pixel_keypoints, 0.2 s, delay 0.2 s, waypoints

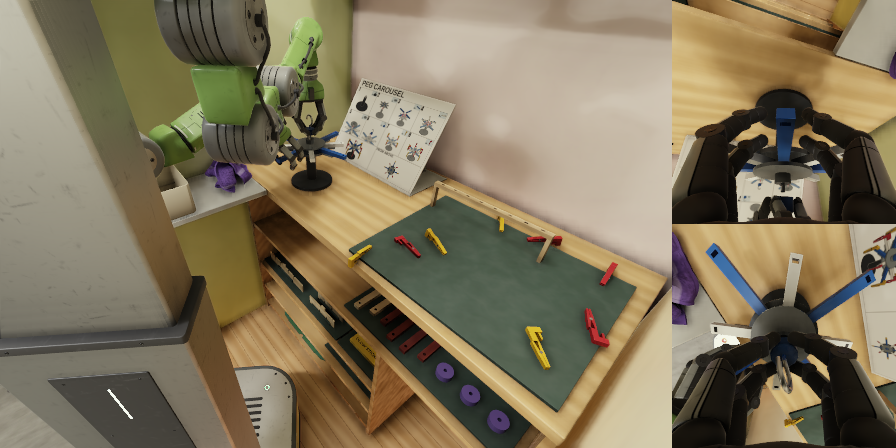R -82 -297 1025, 0 81 59, 96 -16 23, 7, tips 19 -11 146, 18 12 146, -18 10 146, -18 -11 146. L -144 -198 1001, 26 52 81, -78 -37 50, 38, tips 18 27 147, 18 -27 147, -18 -27 147, -18 27 147. Base. Camera 558, 0 -80 -60

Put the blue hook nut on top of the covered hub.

R471299500470359502475358499t500503499i501496499m501498499r501504498 L436358500t500500500i500500500m500500500r500500500 B500500500
